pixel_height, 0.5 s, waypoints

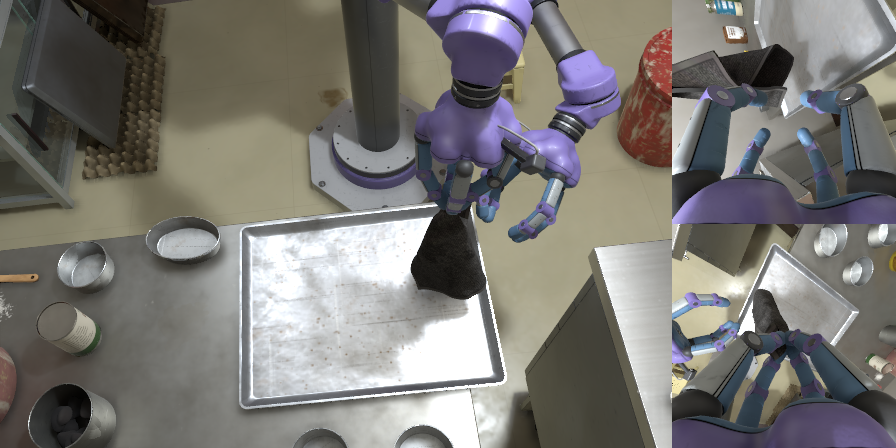R 97 770 444, -9 96 -26, -98 -4 17, 1, tips 0 -8 179, 9 2 181, 1 13 180, -13 8 178. L 202 970 508, -59 44 -68, -34 64 70, 70, tips 0 44 179, 44 0 179, 0 -45 179, -45 0 179. Camera 1094, -9 88 47, 99 10 0

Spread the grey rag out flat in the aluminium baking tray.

R459198326500500499499t500524483i463499471m499463473r532492476 L502221125500500500499t500500500i500500500m500500500r500500500
